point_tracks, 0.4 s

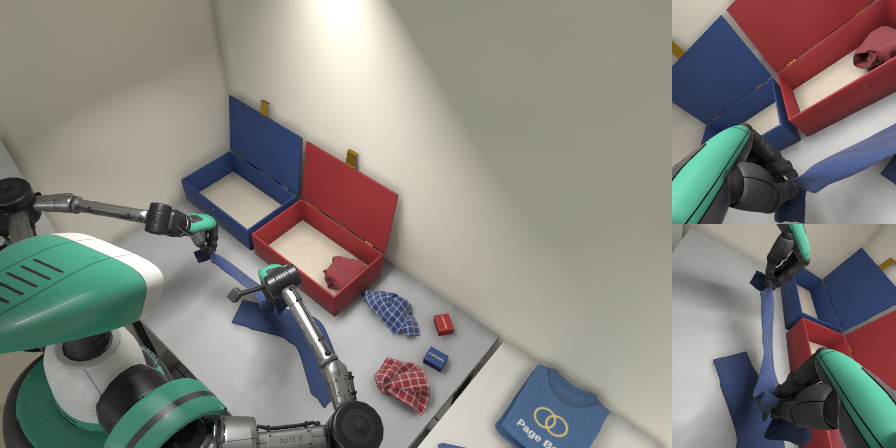R -156 185 1280, 1 69 72, -34 -68 65, 0, tips 15 40 126, 23 52 126, 4 52 126, -13 47 122, -28 49 109. L -338 64 1396, 0 69 73, -55 61 -57, 0, tips 16 -37 125, 22 -51 126, 4 -49 127, -12 -47 122, -28 -48 109. Base. Camera 1205, -1 -69 -73
0: (266.1, 267.5, 1.193)
1: (272.4, 301.4, 1.273)
2: (270.3, 295.2, 1.286)
3: (0.015, 0.040, 0.126)
4: (0.023, 0.052, 0.126)
5: (0.004, 0.052, 0.126)
6: (-0.013, 0.047, 0.122)
7: (-0.028, 0.049, 0.109)
10: (200.2, 215.8, 1.309)
11: (206.3, 249.3, 1.391)
12: (211.4, 244.6, 1.402)
13: (0.016, -0.037, 0.125)
14: (0.022, -0.051, 0.126)
15: (0.004, -0.049, 0.127)
16: (-0.012, -0.047, 0.122)
17: (-0.028, -0.048, 0.109)
base: (0.000, 0.000, 0.000)

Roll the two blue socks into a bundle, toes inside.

0: (287.4, 272.8, 1.182)
1: (292.4, 306.7, 1.262)
2: (290.1, 300.1, 1.276)
3: (0.018, 0.070, 0.114)
4: (0.019, 0.034, 0.119)
5: (0.005, 0.043, 0.122)
10: (218.8, 220.6, 1.297)
11: (223.9, 254.1, 1.379)
12: (229.0, 249.3, 1.390)
13: (0.017, -0.059, 0.118)
14: (0.020, -0.038, 0.121)
15: (0.005, -0.042, 0.123)
